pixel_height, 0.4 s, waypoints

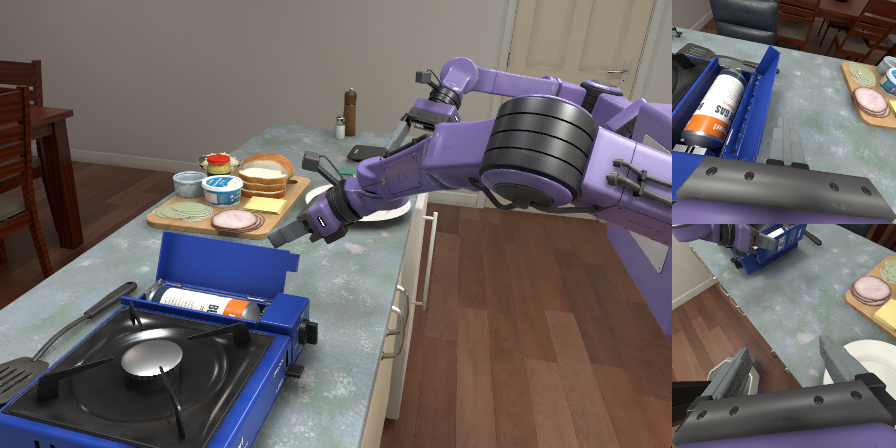R 172 313 1112, -49 72 -49, -73 -3 68, 94. L -80 390 840, -79 57 20, 25 0 97, 0. Camera 522, 2 39 92, 100 -5 0

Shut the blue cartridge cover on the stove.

R410153210 L273238137500500500500
